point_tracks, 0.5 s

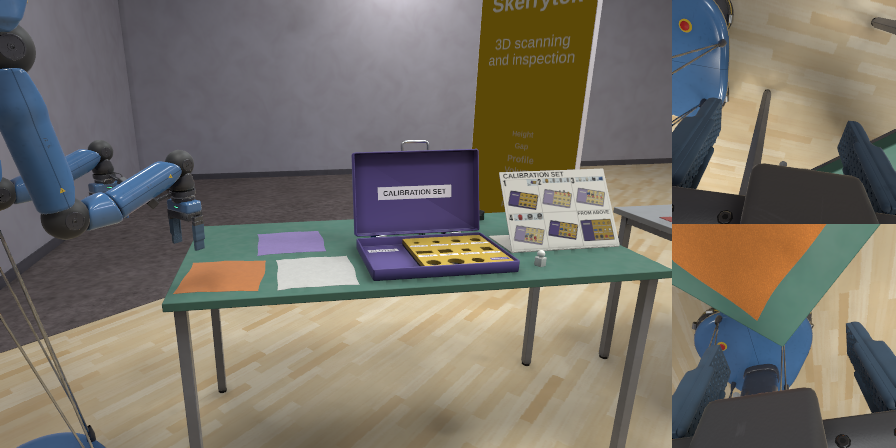R -421 51 1351, 1 96 29, 79 17 -59, 94. L -762 -22 1606, 1 96 29, 62 -23 75, 94. Base. Camera 594, -1 -96 -29
0: (182.6, 199.9, 1.317)
1: (175.1, 237.1, 1.385)
2: (199.4, 244.7, 1.318)
10: (104.3, 181.8, 1.572)
11: (125.6, 213.0, 1.649)
12: (92.8, 220.5, 1.563)
base: (0.000, 0.000, 0.000)

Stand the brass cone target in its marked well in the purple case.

0: (183.0, 200.0, 1.317)
1: (175.5, 237.3, 1.385)
2: (199.8, 244.9, 1.318)
10: (104.7, 181.8, 1.572)
11: (125.9, 213.0, 1.650)
12: (93.1, 220.5, 1.564)
base: (0.020, 0.143, -0.210)
